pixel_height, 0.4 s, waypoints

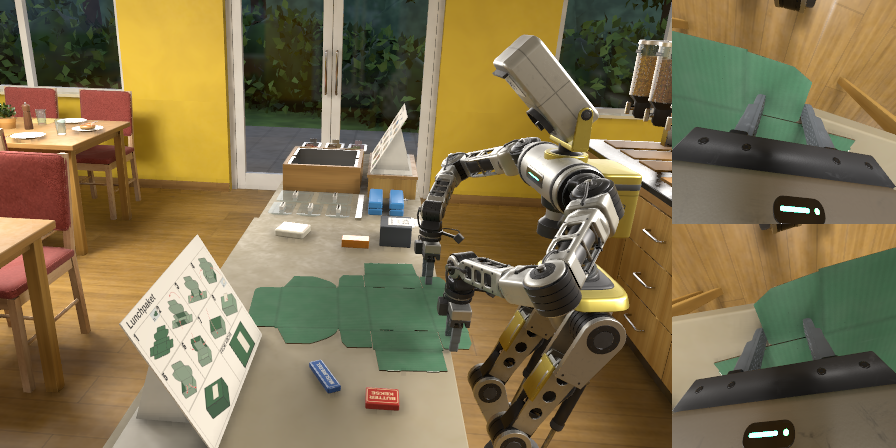R 298 748 1598, -1 100 -7, 0 -7 -100, 52. L 306 747 1239, -2 100 10, -1 10 -100, 51. Base. Camera 762, 1 34 94, 100 -3 0

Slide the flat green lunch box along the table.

R429278013494499499497 L454338013503500498499 B500500500
